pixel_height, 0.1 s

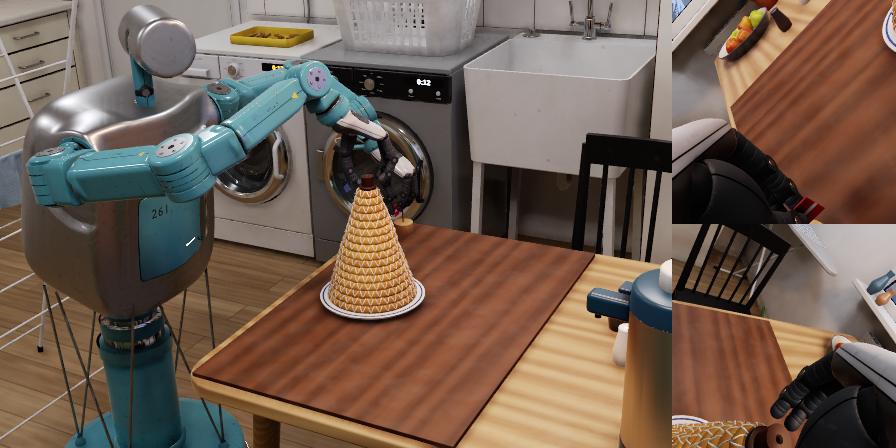R 26 612 1686, 0 100 0, 99 0 17, 36, tips 15 21 125, 21 72 125, 4 73 126. L 100 796 1991, 1 100 2, -85 0 52, 0, tips 15 -39 124, 21 -52 125, 4 -52 126. Base. Camera 881, -2 39 92, 100 5 0

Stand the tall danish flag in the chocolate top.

R366174270500500500499t500500500i500500500m500500500 L398203086t501490496i499506498m501504498 B500500500
